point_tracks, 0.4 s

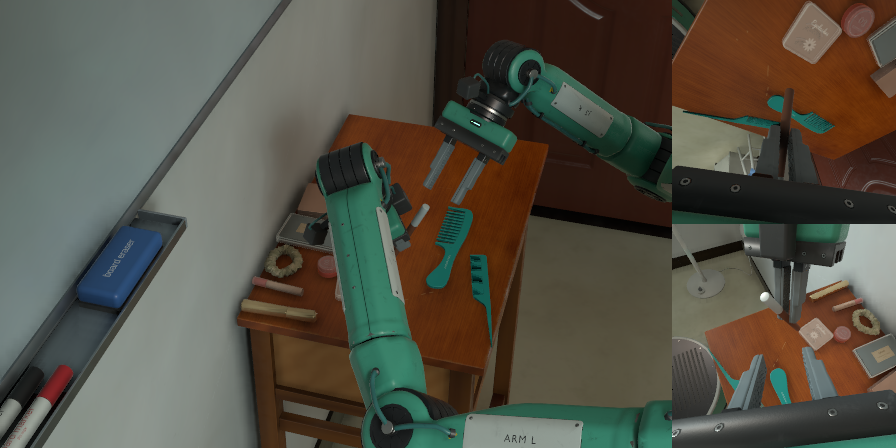R 163 -53 1688, -49 87 7, -80 -48 36, 40. L 94 21 1671, 37 42 83, -32 -77 54, 10. Camera 1191, -2 -78 -62
0: (483.0, 117.8, 1.679)
1: (460.1, 196.9, 1.677)
2: (426.9, 178.4, 1.698)
10: (370.8, 201.6, 1.572)
11: (394.8, 229.2, 1.679)
12: (401.9, 244.9, 1.663)

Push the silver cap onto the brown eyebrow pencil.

0: (468.8, 136.5, 1.782)
1: (468.2, 213.9, 1.772)
2: (432.2, 205.2, 1.789)
10: (389.5, 206.0, 1.579)
11: (395.0, 247.2, 1.682)
12: (398.1, 257.9, 1.670)
